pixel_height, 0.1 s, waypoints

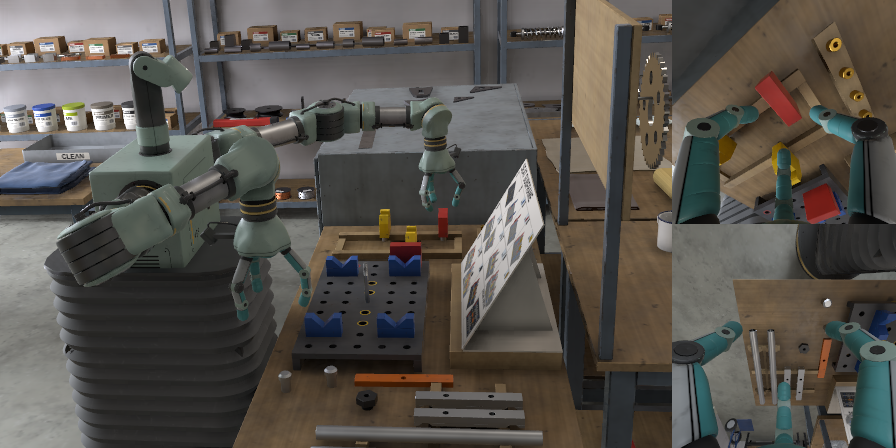R -155 606 1266, 0 100 0, 61 0 79, 104, tips 0 -60 146, 52 30 147, -52 30 147. L 230 753 2109, 4 100 -2, 97 -5 -25, 66, tips 0 41 146, 35 -21 146, -35 -20 146. Base. Camera 867, -2 35 94, 100 7 0

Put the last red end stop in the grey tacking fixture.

R267297261500500500501t500500500i500500500m500500500 L440201108501490500501t500501500i500500500m500500500 B500501500
